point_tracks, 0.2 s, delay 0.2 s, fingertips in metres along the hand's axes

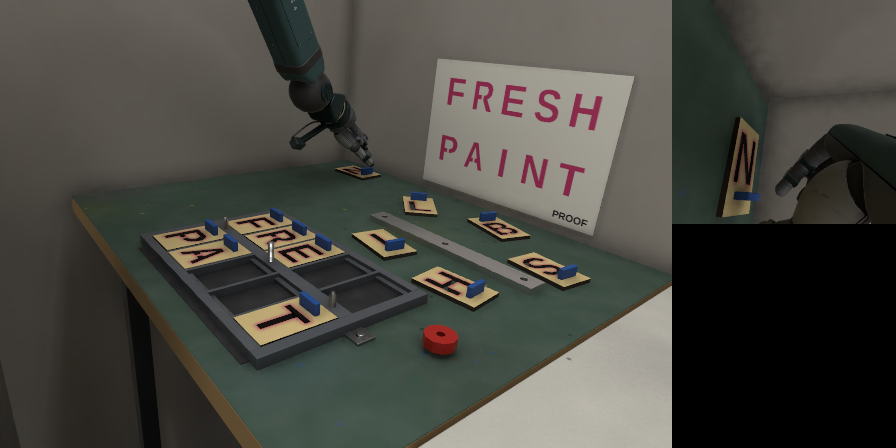R 67 -144 1044, 62 67 41, -3 -50 87, 16, tips 15 25 125, 15 69 126, 7 44 75. Base. Camera 285, 5 -93 -36
0: (331.7, 112.9, 0.995)
1: (367.1, 159.2, 1.029)
2: (365.7, 152.8, 1.060)
3 thumb: (0.015, 0.025, 0.125)
4 index: (0.015, 0.069, 0.126)
5 middle: (0.007, 0.044, 0.075)
base: (0.000, 0.000, 0.000)

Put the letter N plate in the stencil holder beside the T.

0: (330.8, 113.2, 1.005)
1: (366.4, 158.5, 1.039)
2: (364.7, 152.1, 1.070)
